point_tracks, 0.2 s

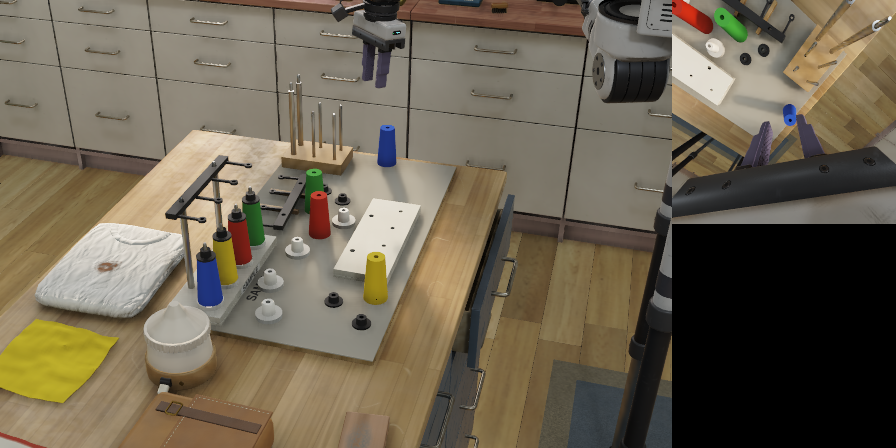R 75 -286 1780, -7 88 47, -54 -43 72, 34. Base. Camera 897, -1 -85 -52
0: (379.0, 16.5, 1.724)
1: (381.3, 81.4, 1.761)
2: (365.4, 72.6, 1.800)
base: (0.000, 0.000, 0.000)

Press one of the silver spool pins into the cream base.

0: (371.6, 20.8, 1.725)
1: (370.8, 85.6, 1.762)
2: (359.1, 75.7, 1.804)
